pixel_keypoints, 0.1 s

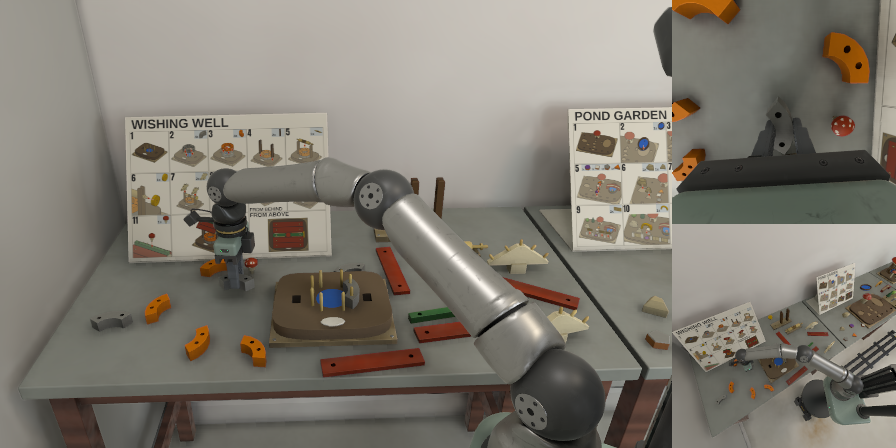R -221 122 1174, 1 88 48, 10 -48 87, 25. Camera 1611, -1 -88 -48

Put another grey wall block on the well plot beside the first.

R397506496401582501404570492
